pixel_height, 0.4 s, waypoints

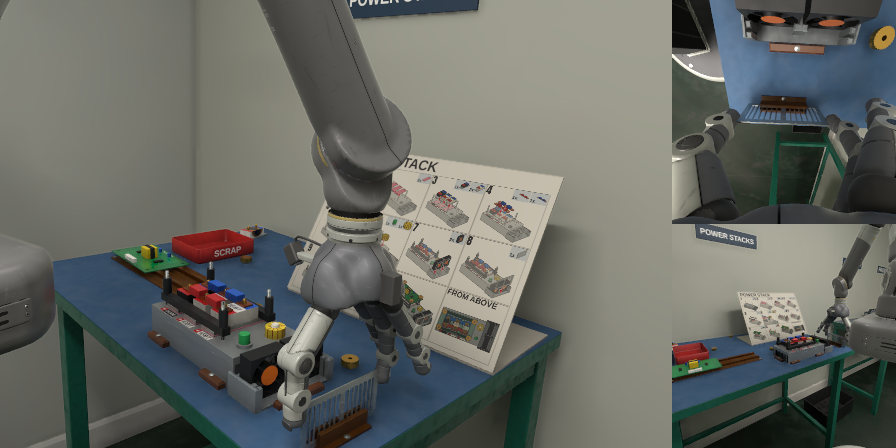R 28 326 559, 0 100 0, 71 0 70, 119, tips 0 -73 176, 30 110 168, 0 69 179, -30 111 168. Base. Camera 391, 1 24 97, 100 -6 0

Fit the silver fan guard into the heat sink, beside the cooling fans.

R343383067500499500486t500508501i500487507m500490501r500487507 B500500500
